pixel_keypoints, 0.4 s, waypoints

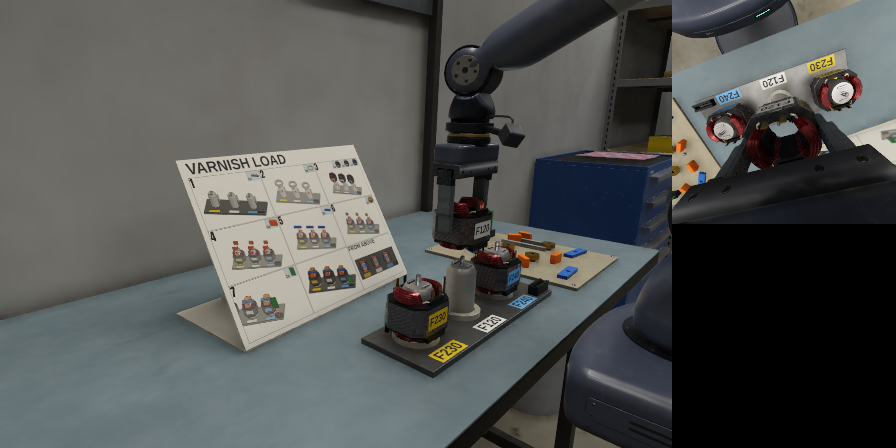R 199 -5 713, -1 97 24, -74 15 -66, 82. Base. Camera 331, 0 -97 -25

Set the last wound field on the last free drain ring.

R629433524638534519608552530 B500500500
